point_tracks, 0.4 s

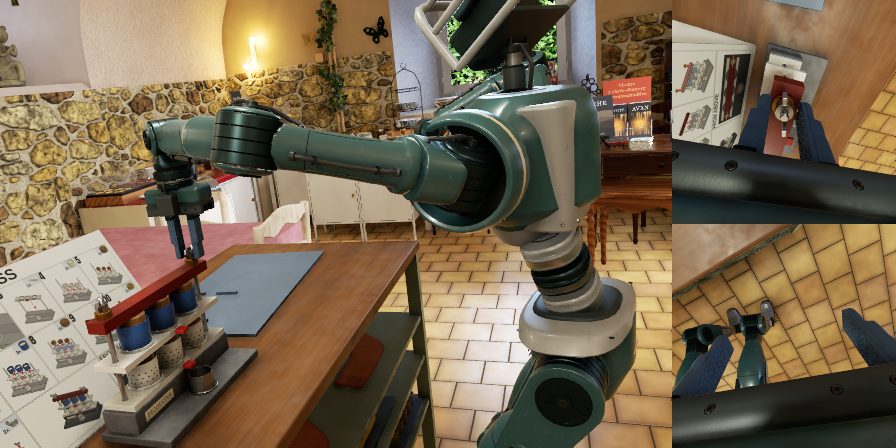R 264 -39 1466, 13 96 25, 54 -28 79, 110. L -266 49 1005, 13 96 25, 95 -4 -32, 27. Base. Camera 1341, -13 -96 -25
0: (430.2, 163.8, 1.437)
1: (424.1, 214.9, 1.415)
2: (443.8, 202.3, 1.518)
10: (175.4, 185.8, 0.975)
11: (199.8, 249.8, 0.997)
12: (177.7, 250.5, 1.012)
base: (0.000, 0.000, 0.000)

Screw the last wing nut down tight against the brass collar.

10: (175.6, 185.8, 0.975)
11: (192.8, 250.4, 0.999)
12: (185.0, 249.9, 1.010)
